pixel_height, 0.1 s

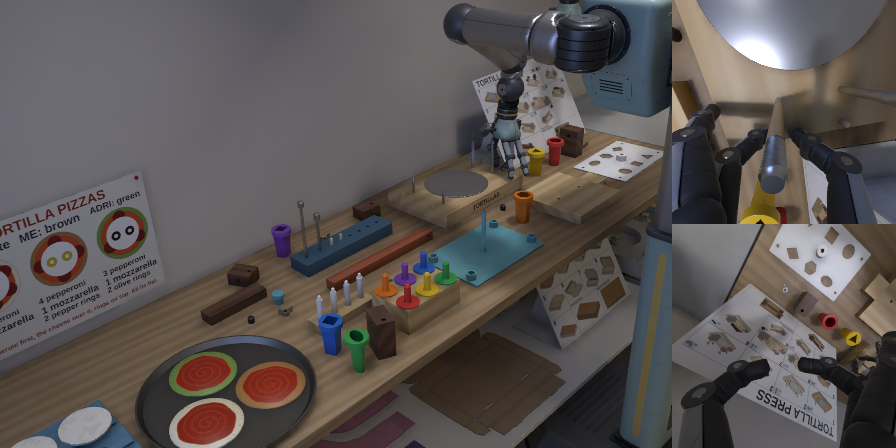R 667 628 2224, 0 100 0, -15 0 -99, 28, tips 0 -24 129, 23 102 129, 0 22 131, -23 103 129. L 424 888 1979, -9 100 -2, -46 -2 89, 12, tips 0 17 145, 23 -78 145, 0 -13 146, -23 -89 140. Base. Camera 949, -4 47 88, 100 8 0

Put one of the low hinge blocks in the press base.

R565049321500500500501t500500500i500500500m500500500r500499500 L500158079500500500501t500500500i500500500m500500500r500501501 B500500500
